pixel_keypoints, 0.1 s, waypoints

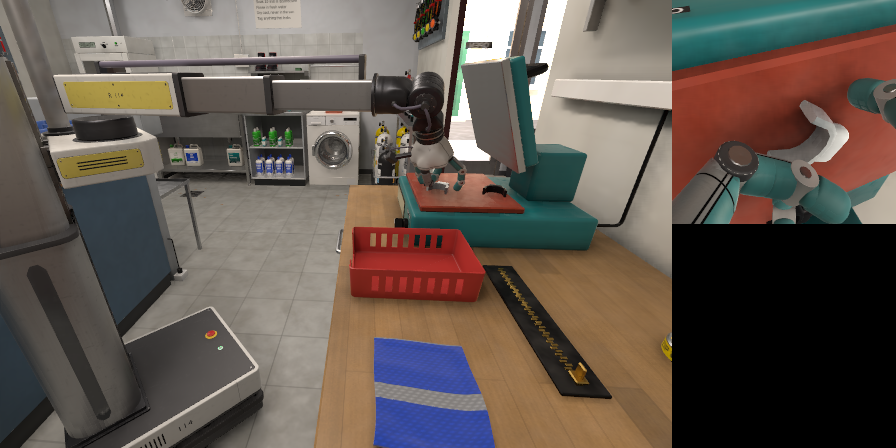R 247 -87 806, 27 68 68, 57 -68 46, 73, tips 0 29 102, 45 26 147, -45 26 147. Camera 1247, -1 -91 -42

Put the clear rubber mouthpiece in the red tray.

R593386500590461505602432495t500500499i487492500m513492500
